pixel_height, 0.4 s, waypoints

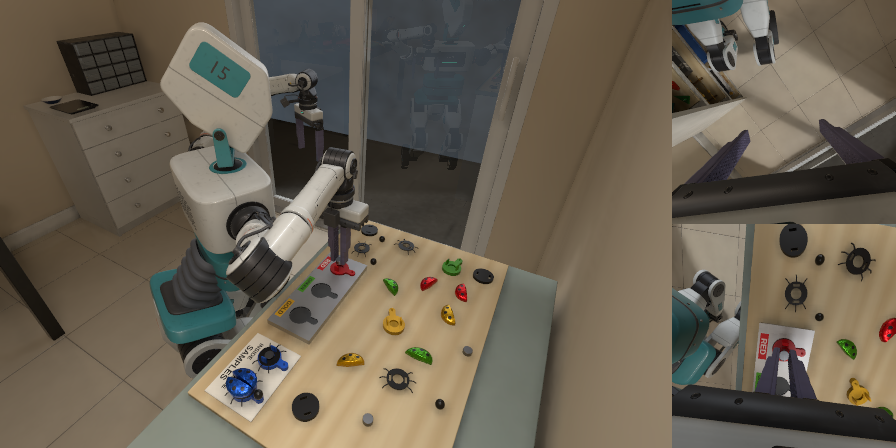R 5 606 706, 0 100 0, 86 0 -51, 17. L -101 583 1295, 0 100 0, -54 0 84, 128. Base. Camera 672, 0 58 81, 100 1 0

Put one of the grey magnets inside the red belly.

R339260051500501500483 B500500500
